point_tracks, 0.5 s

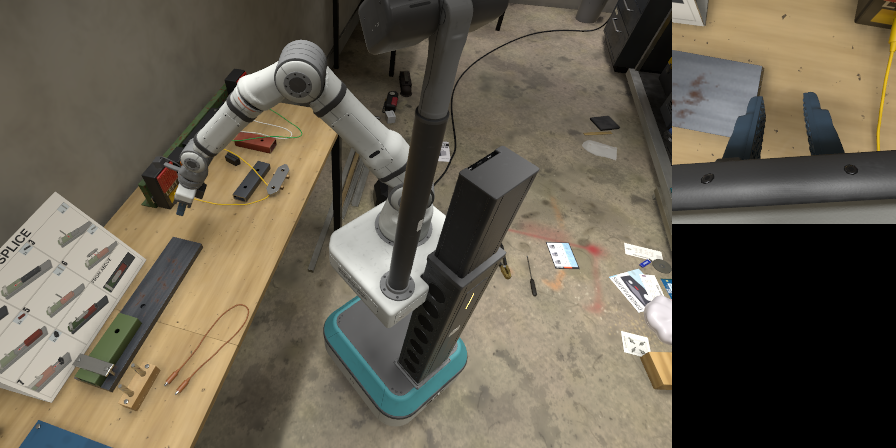R -451 -51 1158, -45 56 70, 3 -77 63, 30. Base. Camera 985, -2 -63 -77
0: (189.2, 179.9, 1.074)
1: (179.1, 212.2, 1.142)
2: (183.8, 199.4, 1.174)
base: (0.000, 0.000, 0.000)

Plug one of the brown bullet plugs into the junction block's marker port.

0: (188.0, 211.3, 0.990)
1: (180.0, 249.5, 1.047)
2: (178.5, 235.3, 1.077)
